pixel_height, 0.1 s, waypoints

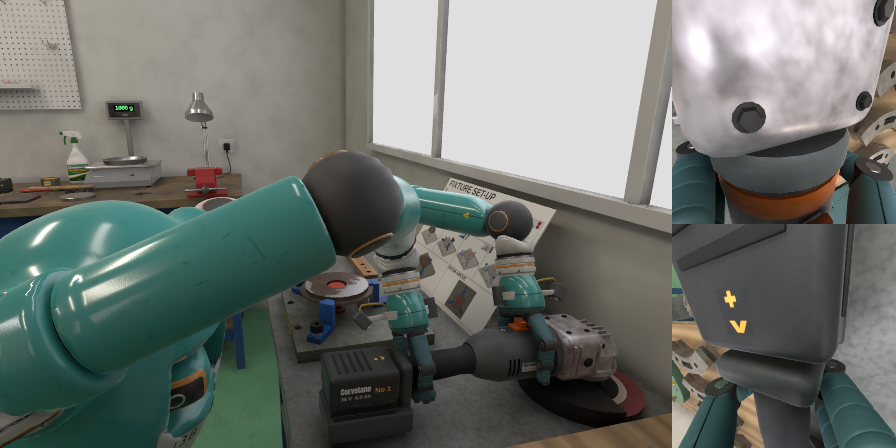R 122 403 535, 15 89 -42, -15 45 88, 0, tips 0 -9 143, 12 -5 142, -12 -3 144. L 296 394 573, 6 91 -41, 15 -42 -90, 48, tips 0 33 144, 12 -34 145, -12 -31 147. Base. Camera 455, 0 26 97, 100 1 0

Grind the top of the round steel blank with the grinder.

R422384062501501499500t500517490i500489493m500484491 L527368064500500500499t500501500i500499500m500499500 B500500500
